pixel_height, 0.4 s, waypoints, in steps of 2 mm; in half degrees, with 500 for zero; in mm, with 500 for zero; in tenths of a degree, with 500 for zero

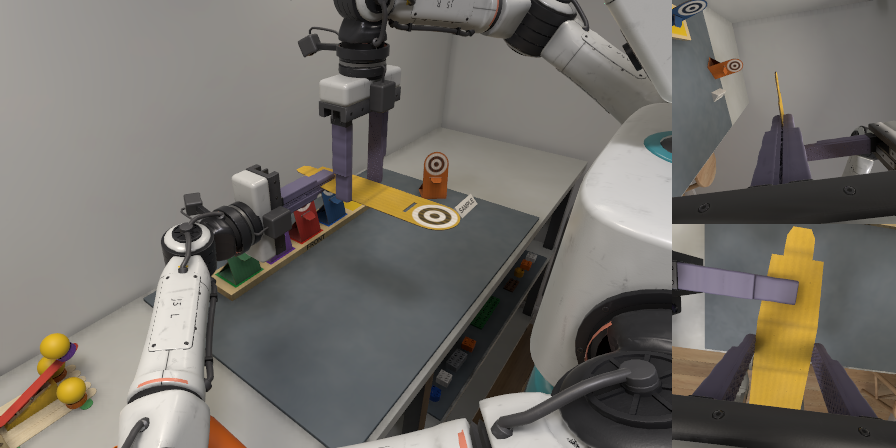R 35 302 595, 0 100 0, 64 0 77, 69. L -21 313 632, 64 -1 77, -1 -100 -1, 0. Base. Camera 1412, 0 53 84, 100 1 0

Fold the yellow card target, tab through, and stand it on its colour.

R359182555500500500517 L324179549500500500500 B500500500
